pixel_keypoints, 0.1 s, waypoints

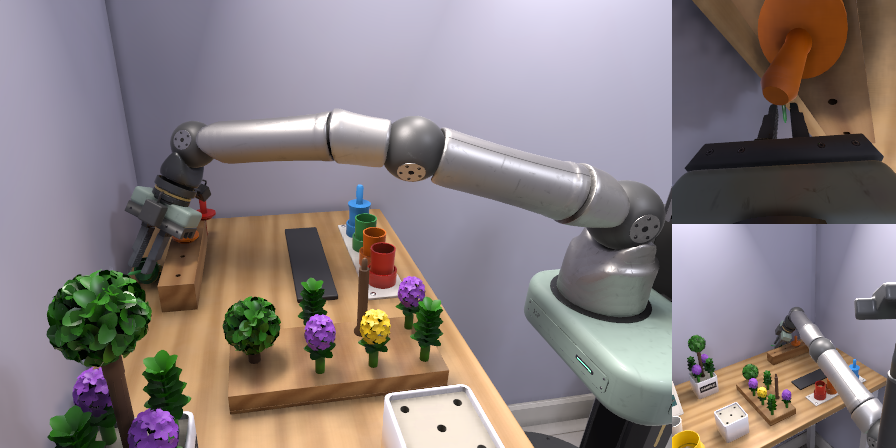R -332 68 814, -43 90 8, 89 43 -15, 17. Base. Camera 462, 1 -90 -43

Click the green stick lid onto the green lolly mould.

R334469504298556504315570504 B500499500
